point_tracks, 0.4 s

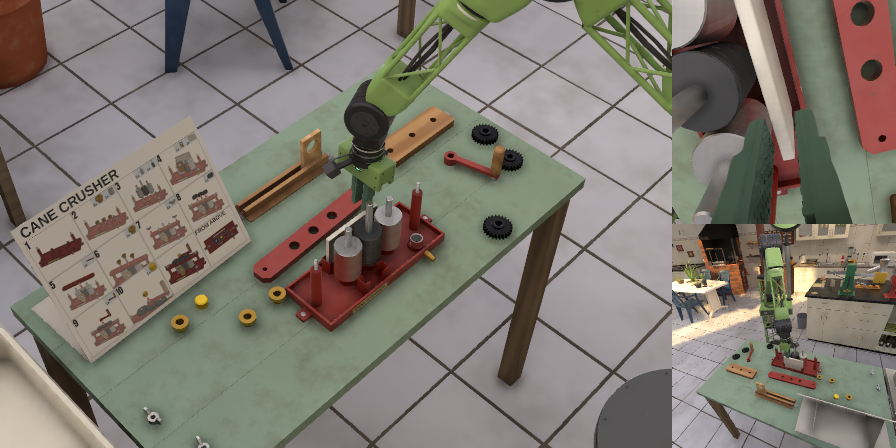R 51 -38 1883, -7 71 70, -71 -53 47, 17. Base. Camera 1499, 1 -67 -74
0: (365.6, 159.3, 1.799)
1: (366.8, 209.1, 1.875)
2: (353.7, 199.7, 1.892)
base: (0.000, 0.000, 0.000)

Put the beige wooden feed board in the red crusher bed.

0: (348.1, 129.2, 1.835)
1: (357.5, 181.5, 1.907)
2: (334.5, 165.3, 1.938)
